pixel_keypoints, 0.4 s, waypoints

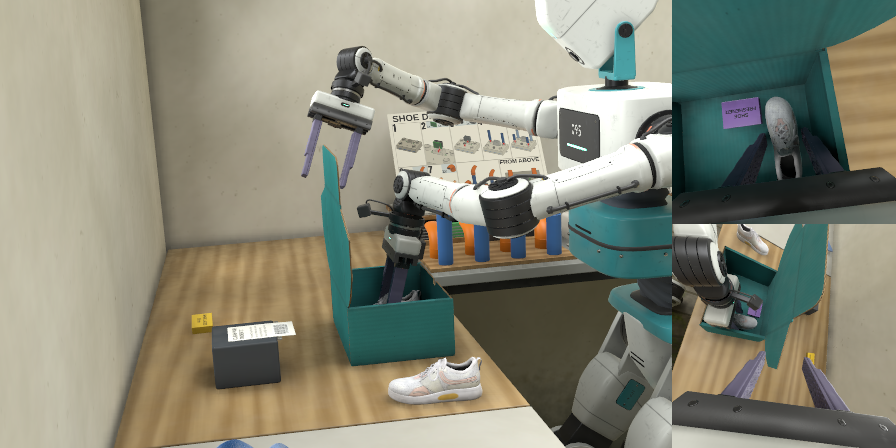R -24 -97 1856, -25 94 -22, -94 -29 -17, 68. L 99 178 1794, -19 97 17, -12 -20 97, 63. Base. Camera 568, -7 -98 -20

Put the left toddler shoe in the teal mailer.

R502347500 L562477489 B500500500
